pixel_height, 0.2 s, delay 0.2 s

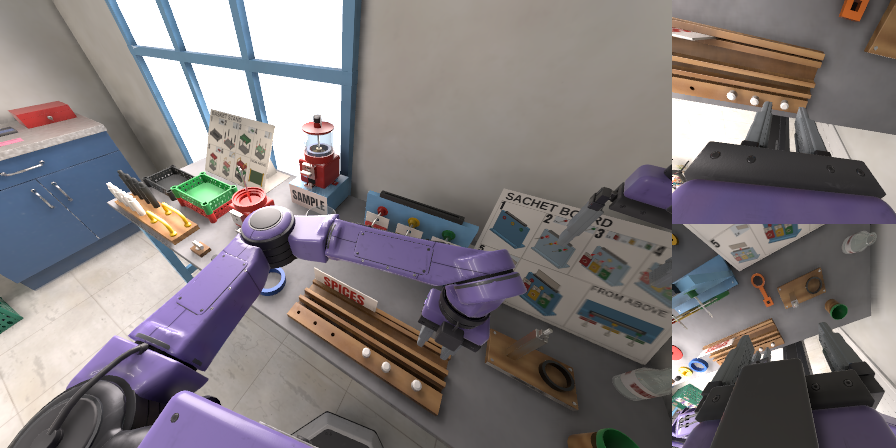R 407 261 209, 0 100 0, 71 0 -70, 94. L 193 474 157, -5 99 -9, 85 0 -52, 34. Base. Camera 607, 0 69 72, 100 0 0

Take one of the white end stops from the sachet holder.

R610253345 L422378073494500504500 B500500500
